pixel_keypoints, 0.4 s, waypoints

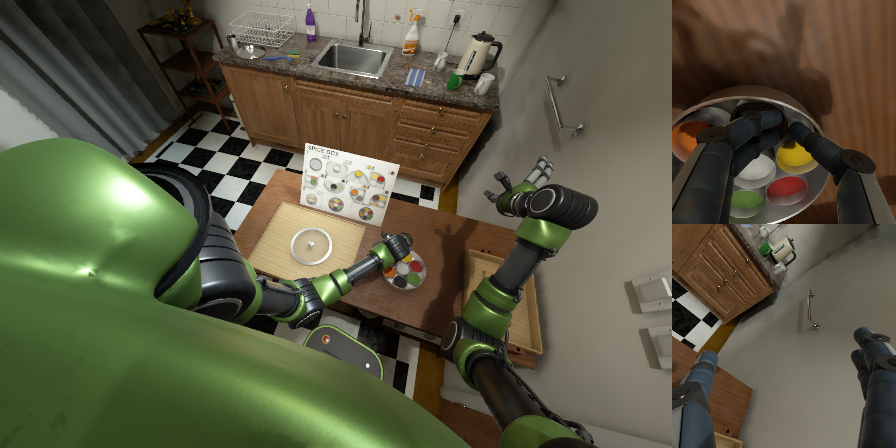R 504 -125 633, 49 -55 67, 51 -44 -74, 126, tips 0 -75 146, 12 74 147, -12 74 147. L 256 127 952, 8 43 90, 65 -70 28, 7, tips 0 13 145, 12 -11 146, -12 -11 146. Base. Camera 1729, 0 -52 -86

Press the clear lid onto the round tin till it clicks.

R678463500t500500500i500500500m500500500 L564528497561538500556549496t500501500i500497501m500497501 B500500500
